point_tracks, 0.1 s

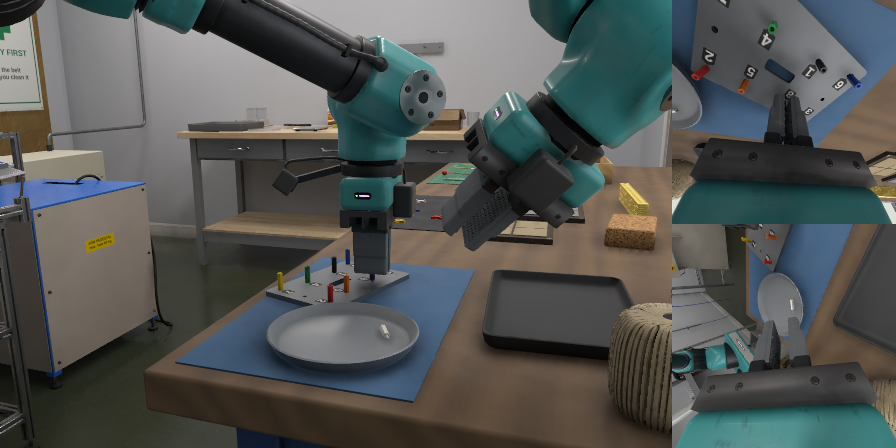R 112 -2 502, -59 65 47, 80 55 24, 14. L 43 44 683, 2 97 22, 27 -22 94, 5. Camera 224, -2 -98 -22
0: (574.5, 117.4, 0.446)
1: (450.1, 209.2, 0.498)
2: (479.4, 231.0, 0.506)
10: (371.1, 158.1, 0.656)
11: (373.5, 257.7, 0.694)
12: (369.1, 263.6, 0.671)

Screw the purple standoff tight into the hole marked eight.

10: (371.1, 158.1, 0.656)
11: (377.3, 258.5, 0.691)
12: (365.0, 262.9, 0.675)
